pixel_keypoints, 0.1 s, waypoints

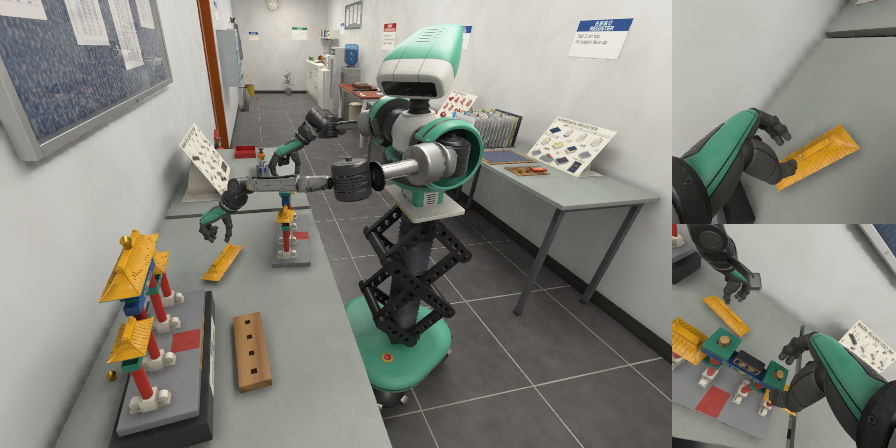R -179 -173 1151, -6 87 48, -99 -1 -12, 49, tips 15 15 124, 24 79 125, 7 79 125, -10 41 60, -22 40 55. L -374 45 1033, -3 87 50, 99 9 -10, 31, tips 15 -24 124, 24 -70 126, 6 -70 125, -10 -41 66, -21 -39 60. Base. Camera 672, 3 -87 -50

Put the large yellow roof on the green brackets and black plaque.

R449370495460420496438419494t500499500i500501500m500501500r500499503l501500501 L379474506393526505375522506t500500500i500500500m500500500r500501500l500500500 B500500500
